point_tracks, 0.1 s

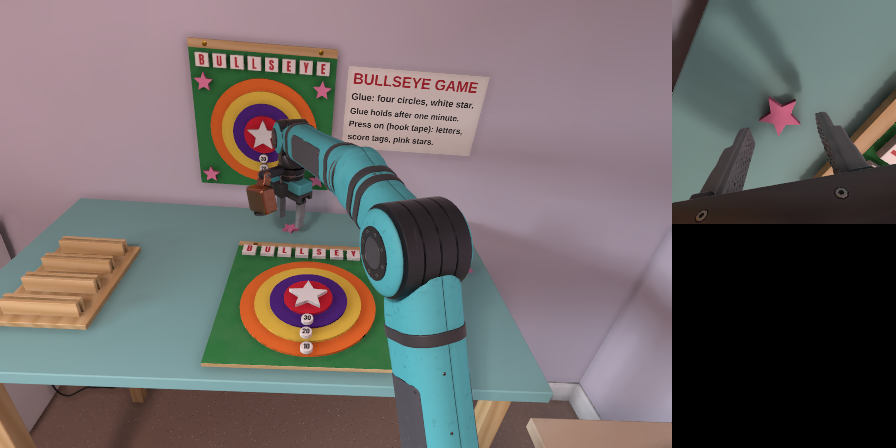R -122 -16 1091, -8 86 51, 73 40 -56, 61. Camera 600, 8 -85 -52
0: (290.3, 175.8, 1.030)
1: (279.5, 211.1, 1.113)
2: (299.6, 222.8, 1.068)

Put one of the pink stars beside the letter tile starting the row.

0: (290.2, 176.4, 1.037)
1: (279.6, 211.2, 1.122)
2: (299.3, 223.0, 1.077)
